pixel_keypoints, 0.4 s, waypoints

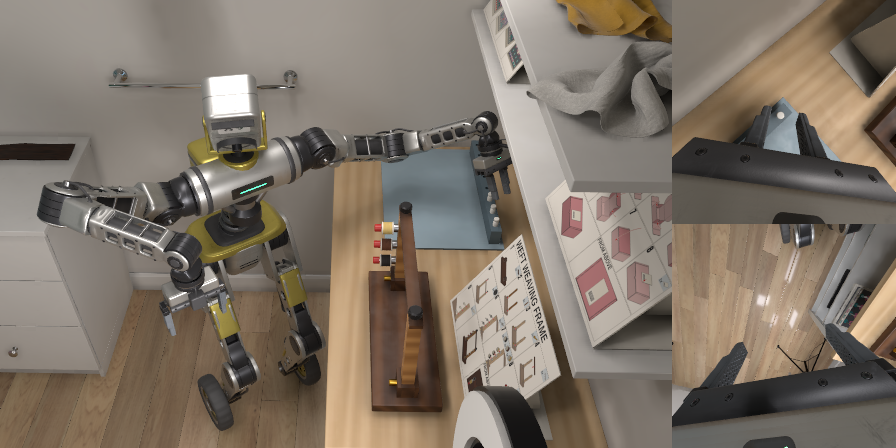R -308 209 1484, 0 73 68, 85 -36 38, 110. L 477 -91 1934, 29 91 29, -82 39 -42, 36. Base. Camera 1437, 0 -73 -68

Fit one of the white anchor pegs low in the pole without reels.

R354584500 L650438534 B500500500
